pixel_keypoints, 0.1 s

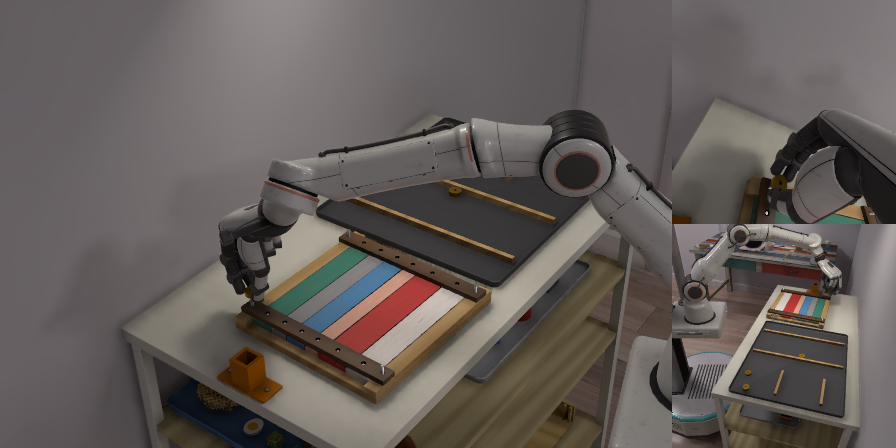R -147 108 1747, 4 84 55, -56 -44 71, 17, tips 21 46 177, 34 83 178, 10 85 178, -14 61 79, -31 60 72. Base. Camera 1132, -4 -83 -55

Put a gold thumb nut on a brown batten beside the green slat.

R409504501418596504412587498t501510498i499496498m500494497r500500500l501499500
